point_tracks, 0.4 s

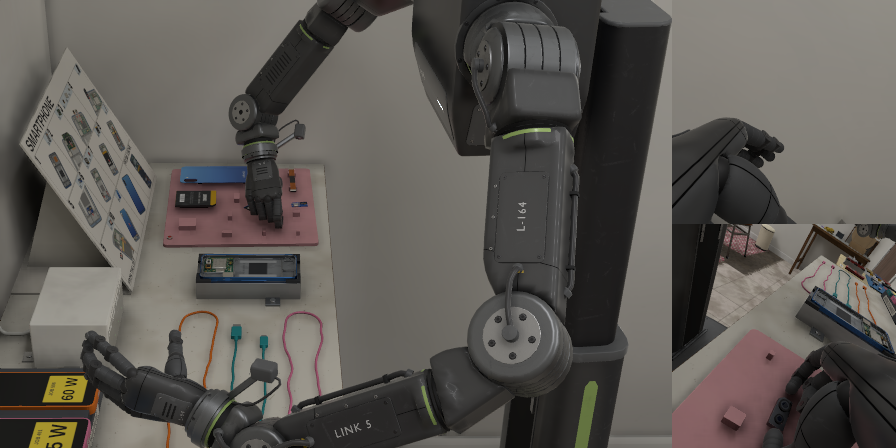R -101 -2 2016, 18 87 47, 4 47 -88, 21, tips 14 15 91, 14 63 92, 5 36 60, -8 34 53, -18 34 47. L -226 130 1255, -42 -59 69, 85 0 52, 81, tips 13 10 103, 18 -89 104, 3 -89 105, -11 -90 102, -24 -88 86. Base. Camera 971, 3 -88 -48
0: (265.2, 162.2, 1.959)
1: (278.8, 216.3, 2.034)
2: (278.8, 227.0, 1.997)
3: (0.014, 0.015, 0.091)
4: (0.014, 0.063, 0.092)
5: (0.005, 0.036, 0.060)
6: (-0.008, 0.034, 0.053)
7: (-0.018, 0.034, 0.047)
10: (167.6, 414.2, 1.173)
11: (174.9, 336.3, 1.282)
12: (90.0, 341.0, 1.229)
13: (0.013, 0.010, 0.103)
14: (0.018, -0.089, 0.104)
15: (0.003, -0.089, 0.105)
16: (-0.011, -0.090, 0.102)
17: (-0.024, -0.088, 0.086)
base: (0.000, 0.000, 0.000)

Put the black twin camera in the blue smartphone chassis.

0: (265.2, 158.5, 1.956)
1: (278.8, 212.8, 2.031)
2: (278.8, 223.5, 1.994)
3: (0.013, 0.016, 0.091)
5: (0.005, 0.036, 0.062)
6: (-0.008, 0.034, 0.055)
7: (-0.018, 0.034, 0.048)
